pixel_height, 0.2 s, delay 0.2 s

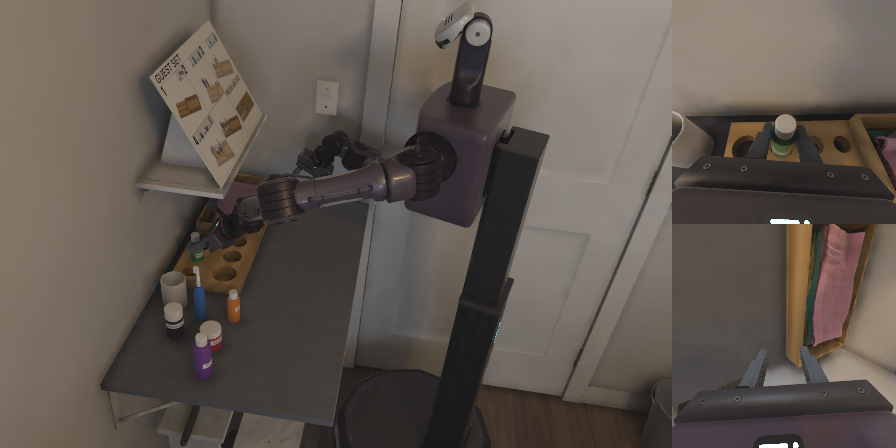R -44 1042 1710, -51 83 21, -85 -53 3, 45. L -319 1076 1401, -77 61 19, 24 0 97, 34. Base. Camera 1160, 4 57 82, 100 -7 0

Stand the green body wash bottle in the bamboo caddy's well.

R298182118 L195244080500500500497 B500500500
